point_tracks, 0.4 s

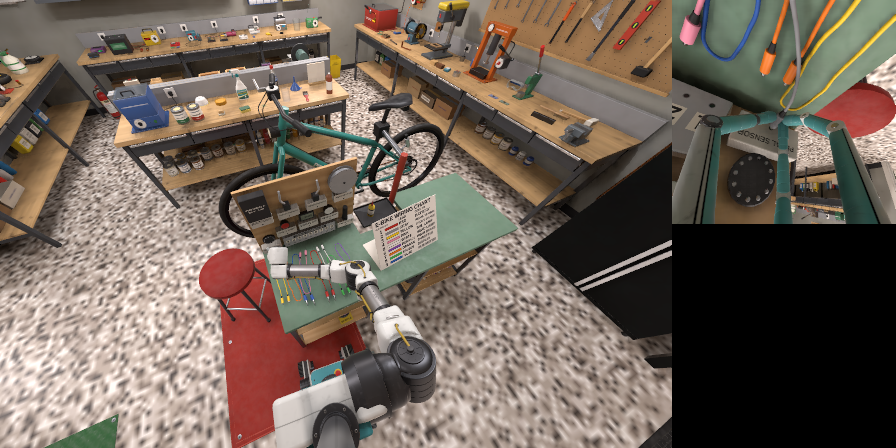R -351 176 1262, -33 13 93, -89 27 -36, 5, tips 0 -18 198, 4 2 200, -4 1 199. Base. Camera 1166, -1 -59 -80
0: (274.5, 254.2, 1.150)
1: (274.9, 253.5, 1.266)
2: (270.5, 254.9, 1.257)
3: (0.000, -0.018, 0.198)
4: (0.004, 0.002, 0.200)
5: (-0.004, 0.001, 0.199)
base: (0.000, 0.000, 0.000)

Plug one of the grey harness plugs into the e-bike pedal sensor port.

0: (273.8, 252.6, 1.153)
1: (275.6, 253.0, 1.271)
2: (269.4, 254.9, 1.259)
3: (0.000, -0.008, 0.195)
4: (-0.015, -0.008, 0.191)
5: (0.014, -0.008, 0.191)
